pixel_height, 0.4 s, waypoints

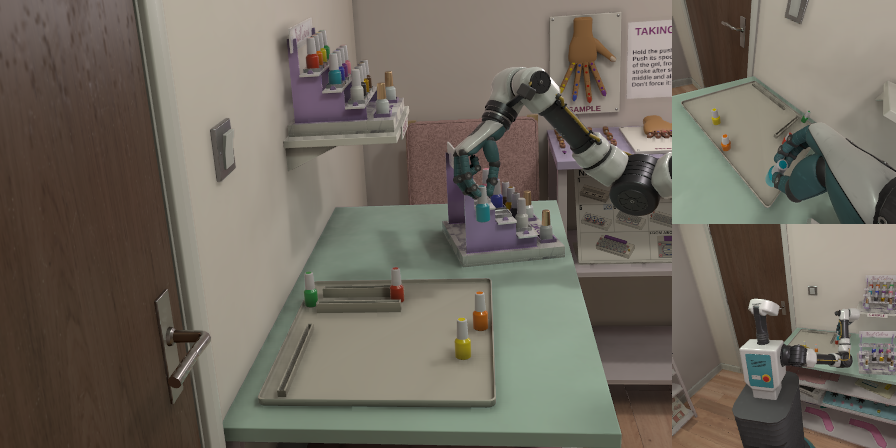R 244 479 1596, 7 95 -32, -98 1 -21, 11, tips 15 33 124, 24 59 125, 7 60 125, -10 42 56, -22 42 51. Base. Camera 691, -3 31 95, 100 8 0

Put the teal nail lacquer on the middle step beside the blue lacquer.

R498159228501491499489t501508498i498496499m500496498r500500500l501500500 B500500500
